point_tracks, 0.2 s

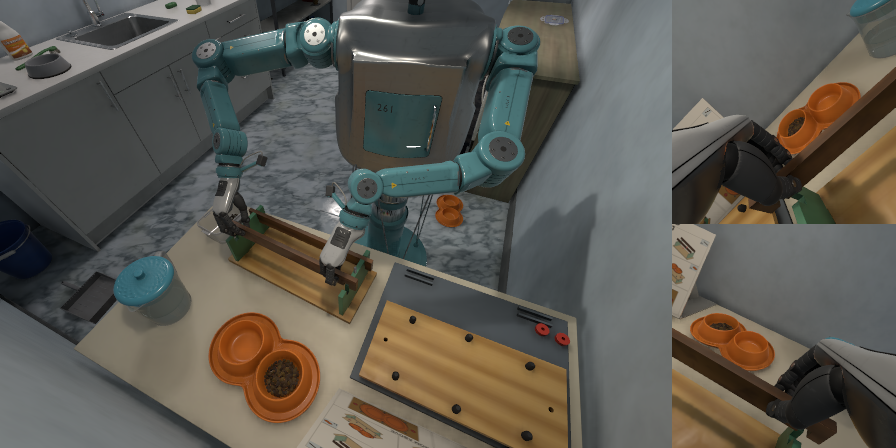R -248 13 816, 29 76 58, -49 64 -59, 7, tips 15 35 125, 20 57 126, 4 57 125. L -4 115 723, 1 67 74, 49 -65 58, 7, tips 15 -35 125, 22 -57 125, 5 -58 125. Base. Camera 787, -3 -65 -76
0: (218.5, 190.8, 0.746)
1: (245.1, 224.5, 0.824)
2: (238.4, 231.1, 0.808)
3: (0.015, 0.035, 0.125)
4: (0.020, 0.057, 0.126)
5: (0.004, 0.057, 0.125)
10: (332.9, 239.4, 0.635)
11: (336.3, 267.4, 0.731)
12: (330.6, 276.0, 0.716)
13: (0.015, -0.035, 0.125)
14: (0.022, -0.057, 0.125)
15: (0.005, -0.058, 0.125)
base: (0.000, 0.000, 0.000)

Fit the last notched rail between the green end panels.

0: (218.1, 193.3, 0.754)
1: (243.6, 227.2, 0.830)
2: (238.6, 232.1, 0.818)
3: (0.017, 0.052, 0.119)
4: (0.020, 0.045, 0.121)
5: (0.004, 0.053, 0.123)
10: (331.0, 242.1, 0.642)
11: (333.9, 270.3, 0.737)
12: (329.8, 276.5, 0.726)
13: (0.017, -0.051, 0.118)
14: (0.021, -0.047, 0.122)
15: (0.005, -0.054, 0.124)
